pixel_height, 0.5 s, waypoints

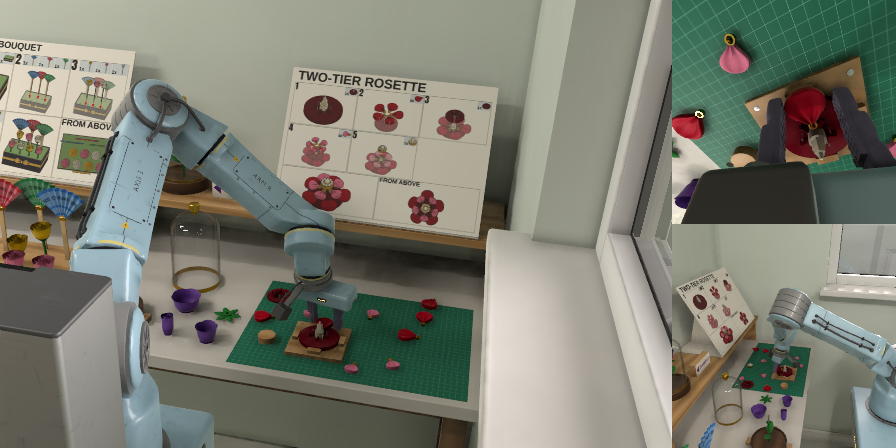R 1 745 1181, 9 97 20, 92 0 -40, 39. Camera 775, 2 42 91, 100 -5 0

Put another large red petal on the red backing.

R313309045499495499500
